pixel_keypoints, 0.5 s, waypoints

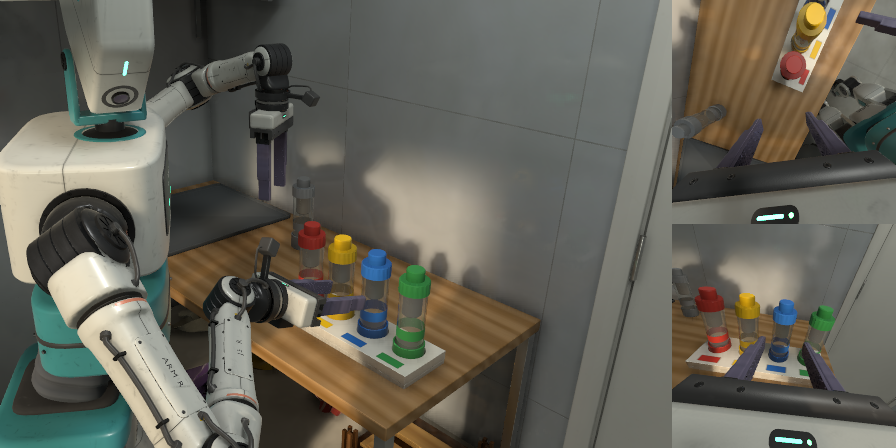R 10 125 1135, 64 4 76, 73 29 -63, 68. L -132 -77 1333, -4 92 39, -25 36 -90, 80. Camera 1547, 4 -92 -38

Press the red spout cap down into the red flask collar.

R481627448511608452549637448 L436360500
